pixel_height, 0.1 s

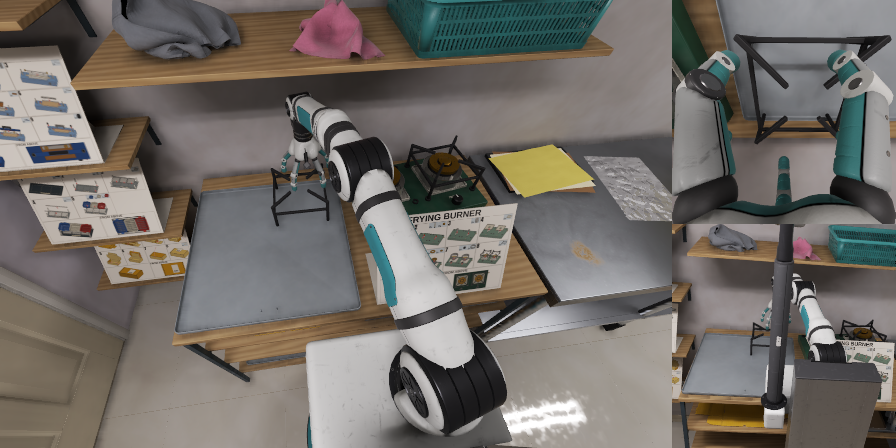R -100 707 748, 0 100 0, -70 0 72, 152, tips 0 -84 147, 79 -26 147, 49 68 147, -50 68 147, -80 -26 147. Base. Camera 895, 0 81 59, 100 0 0

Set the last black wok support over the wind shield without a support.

R306171189500500500501t500500500i500500500m500500500r500500500l500500500 B500527500
